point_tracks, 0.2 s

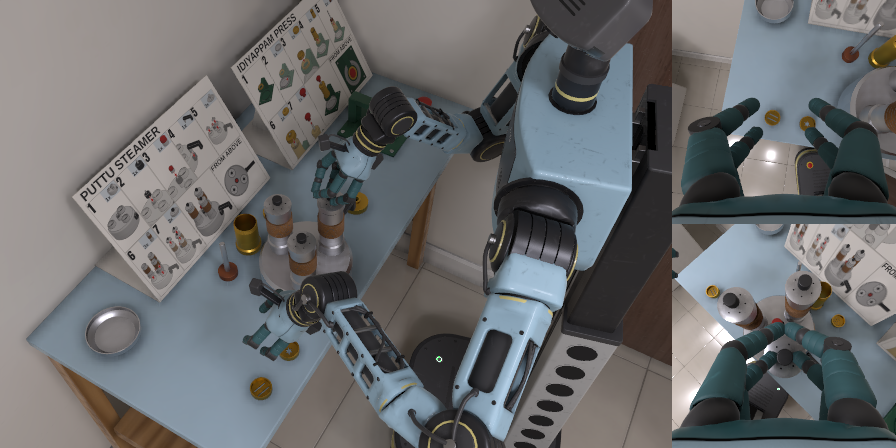R -20 -61 1319, -55 62 56, -25 -76 60, 0, tips 19 -6 131, 19 7 131, -19 17 131, -19 -15 131. L -125 186 1202, -52 36 78, 36 -73 58, 50, tips 19 33 131, 19 -33 131, -19 -33 131, -19 33 131. Base. Camera 2022, 0 -62 -79
0: (359.7, 149.7, 1.252)
1: (325.7, 195.4, 1.313)
2: (323.2, 187.9, 1.325)
3: (0.019, -0.006, 0.131)
4: (0.019, 0.007, 0.131)
5: (-0.019, 0.017, 0.131)
6: (-0.019, -0.015, 0.131)
10: (296.2, 310.8, 1.109)
11: (272.6, 312.1, 1.222)
12: (255.9, 344.6, 1.182)
13: (0.019, 0.033, 0.131)
14: (0.019, -0.033, 0.131)
15: (-0.019, -0.033, 0.131)
16: (-0.019, 0.033, 0.131)
base: (0.000, 0.000, 0.000)

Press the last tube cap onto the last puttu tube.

0: (359.4, 153.9, 1.261)
1: (325.5, 199.1, 1.322)
2: (323.0, 191.6, 1.334)
3: (0.019, -0.003, 0.130)
4: (0.019, 0.004, 0.129)
5: (-0.019, 0.012, 0.129)
6: (-0.019, -0.010, 0.129)
10: (296.3, 310.8, 1.109)
11: (272.7, 312.0, 1.223)
12: (255.8, 344.7, 1.182)
13: (0.019, 0.034, 0.131)
